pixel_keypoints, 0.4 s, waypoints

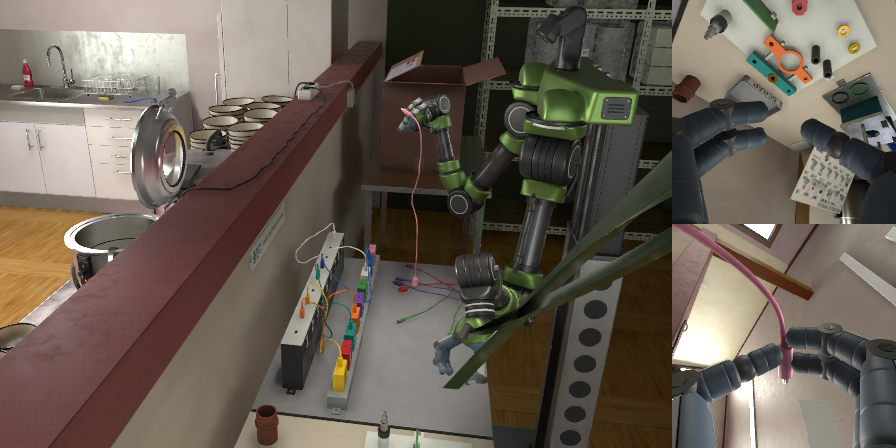R 228 -342 1932, -32 5 -95, 62 -75 -25, 3, tips 0 -10 126, 12 10 130, -12 11 130. L 241 326 1298, -40 89 22, 52 42 -75, 25, tips 0 21 129, 12 -20 131, -12 -20 130. Base. Camera 1097, 1 -92 -39

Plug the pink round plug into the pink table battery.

R579367503567358505569352507t500510494i500490494m500489494 L639659499621742498605720501t500500500i500500500m500500500 B500500500
